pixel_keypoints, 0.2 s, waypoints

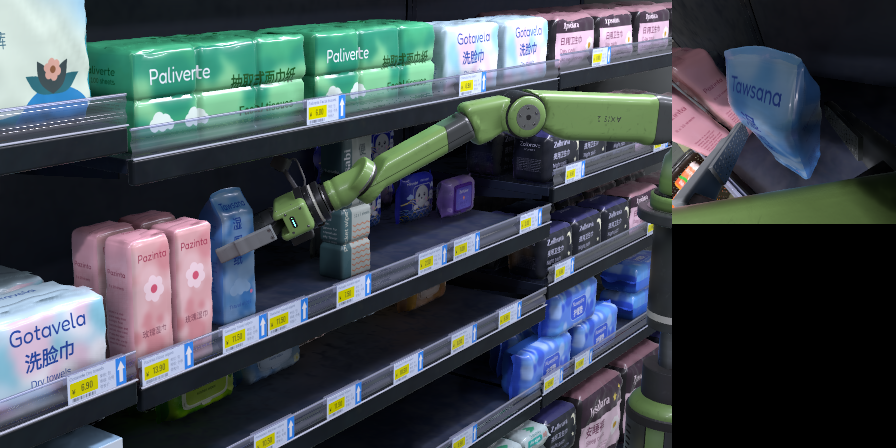R -168 31 1740, -91 41 6, -4 -24 97, 104. Camera 572, 1 -97 -24

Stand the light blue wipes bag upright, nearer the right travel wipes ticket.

R455487500381538511384516489
